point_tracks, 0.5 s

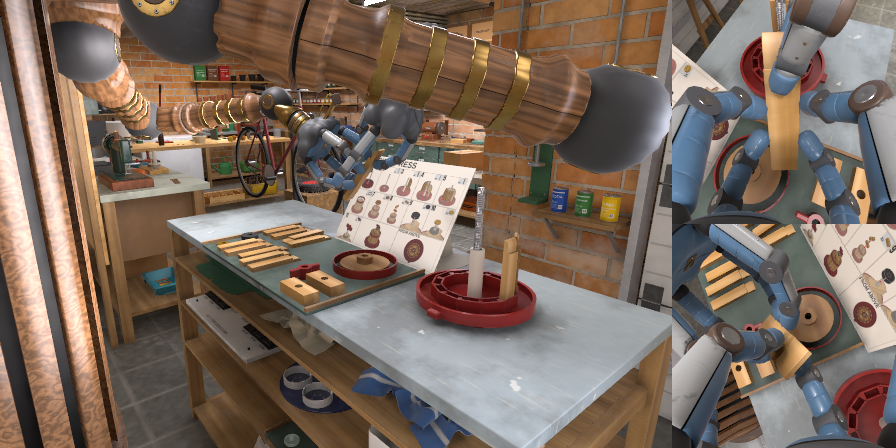R 85 -149 1011, -28 59 76, 72 65 -25, 8, tips 0 -13 178, 133 0 168, 1 15 178, -132 0 168. L 52 -116 1043, 71 65 -25, -3 -32 -95, 43, tips 0 33 178, 30 -5 177, 5 -30 177, -31 3 177. Base. Camera 439, -2 -96 -27
0: (392.0, 116.5, 0.920)
1: (367.8, 153.5, 1.015)
2: (376.9, 161.1, 1.008)
3: (0.000, -0.013, 0.178)
4: (0.133, 0.000, 0.168)
5: (0.001, 0.015, 0.178)
6: (-0.132, 0.000, 0.168)
10: (321.0, 142.3, 1.072)
11: (357.4, 167.6, 1.013)
12: (357.0, 179.1, 1.073)
13: (0.000, 0.033, 0.178)
14: (0.030, -0.005, 0.177)
15: (0.005, -0.030, 0.177)
16: (-0.031, 0.003, 0.177)
base: (0.000, 0.000, 0.000)

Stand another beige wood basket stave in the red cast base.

0: (392.0, 116.3, 0.920)
1: (369.1, 154.5, 1.013)
2: (375.6, 159.9, 1.008)
3: (0.000, -0.001, 0.171)
4: (0.119, 0.000, 0.176)
5: (0.000, -0.004, 0.167)
6: (-0.119, 0.000, 0.176)
10: (321.1, 142.3, 1.073)
11: (357.5, 165.4, 1.002)
12: (357.0, 181.0, 1.084)
13: (0.000, 0.044, 0.179)
14: (0.042, 0.000, 0.179)
15: (0.001, -0.042, 0.179)
16: (-0.043, 0.000, 0.178)
